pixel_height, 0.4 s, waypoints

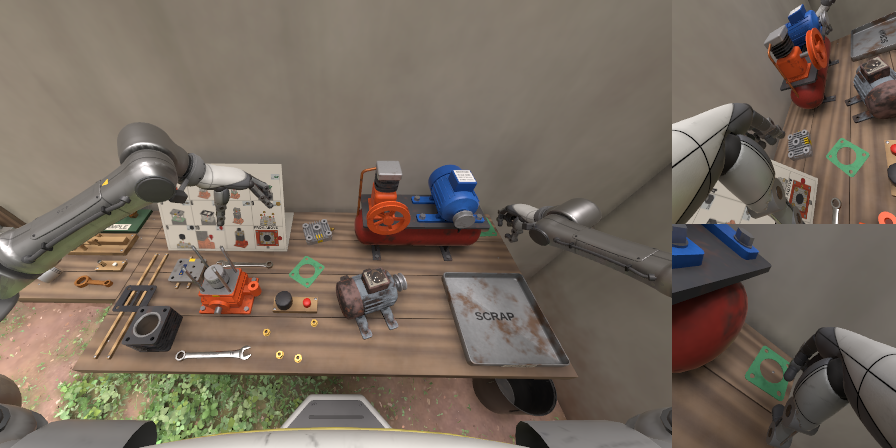R 571 641 531, 0 100 5, -3 -5 100, 20, tips 16 26 122, 17 76 124, 6 47 80, -11 44 71. L -225 436 420, 0 100 0, -80 0 -60, 104, tips 9 10 133, 25 -112 135, 7 -113 135, -11 -113 131. Base. Head 0 49. Camera 716, 0 75 66, 100 0 0

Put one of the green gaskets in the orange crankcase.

R503230074500500500500t500500501i500500501m500500501r500500499 L245211281500500500500 B524490496
